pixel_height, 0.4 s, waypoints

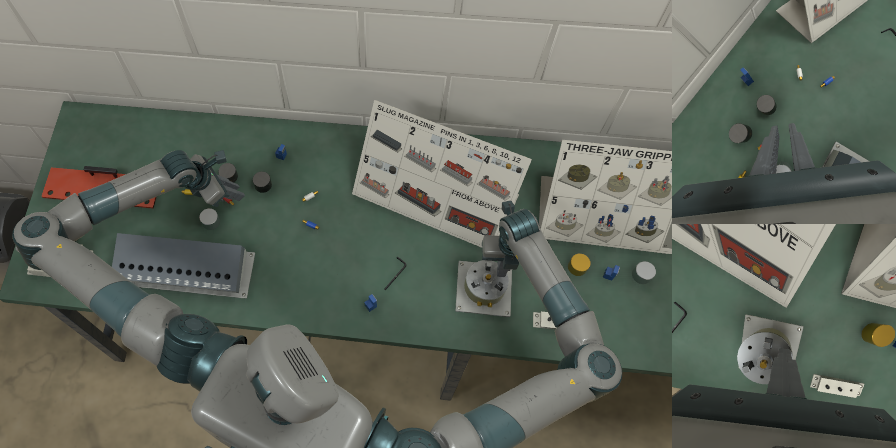R 327 1754 664, 0 100 -1, 100 0 -7, 0. L -354 1725 889, 36 91 22, 53 0 -85, 19. Base. Camera 1846, -5 91 42, 100 5 0

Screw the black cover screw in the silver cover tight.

R500272076500500500500 L235191122500500500500 B500500500
